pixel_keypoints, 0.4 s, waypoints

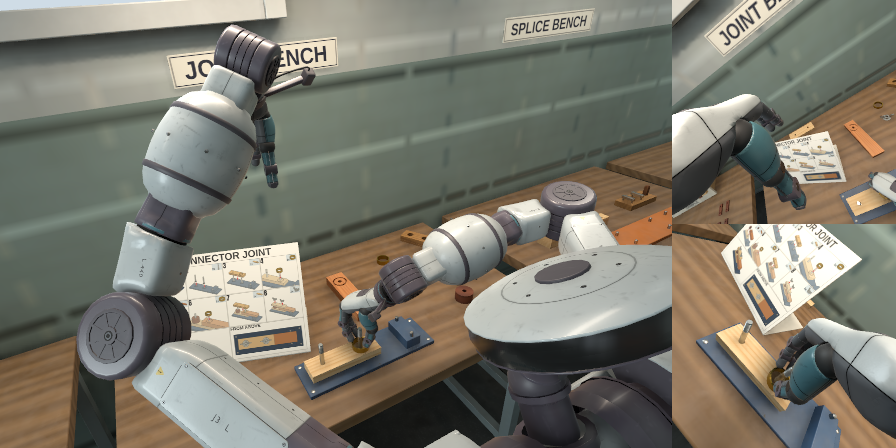R 62 291 1061, 7 88 47, -72 -28 63, 23, tips 22 36 153, 34 80 155, 9 80 155. L -155 -114 851, 7 88 47, 45 40 -80, 119, tips 21 14 152, 30 -130 154, 6 -130 154. Base. Camera 1702, -7 -88 -48

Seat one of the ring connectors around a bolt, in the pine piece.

R521613501528672503518663499t500502500i500498500m500498500 L415329500 B500500500
